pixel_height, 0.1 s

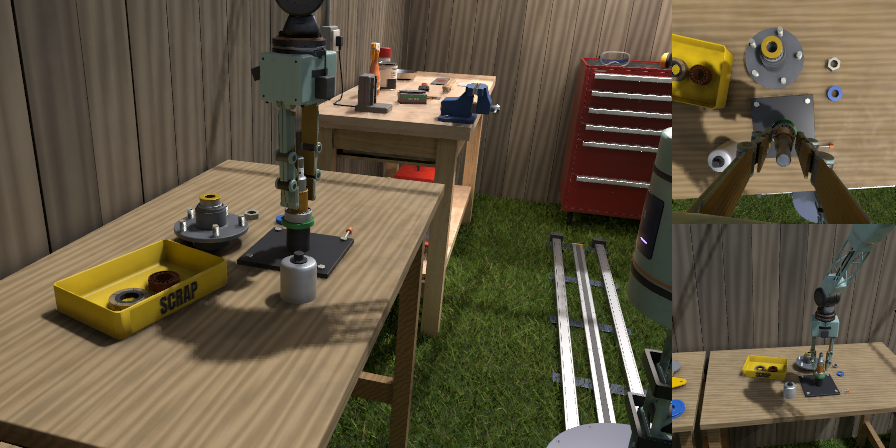R -57 336 1035, 0 100 0, 48 0 88, 46. Base. Camera 460, 1 36 93, 100 -3 0

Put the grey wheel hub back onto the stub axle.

R298176149 B500500500
